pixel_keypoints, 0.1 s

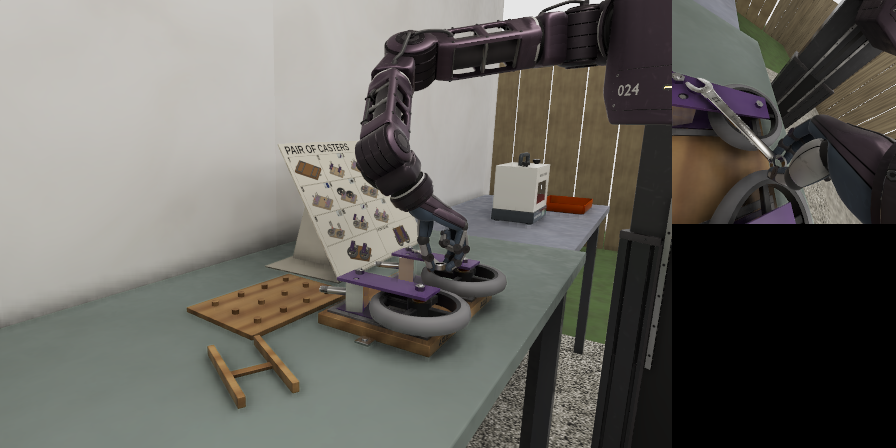R 163 62 725, 2 98 22, 98 -7 20, 12, tips 14 26 105, 20 51 105, 4 50 105, -8 36 47, -18 35 43. Base. Camera 307, 1 -98 -21

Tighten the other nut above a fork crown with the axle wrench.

R605444499597558501609556498t499520493i499493498m500488494r500499500l500500500 B500500500
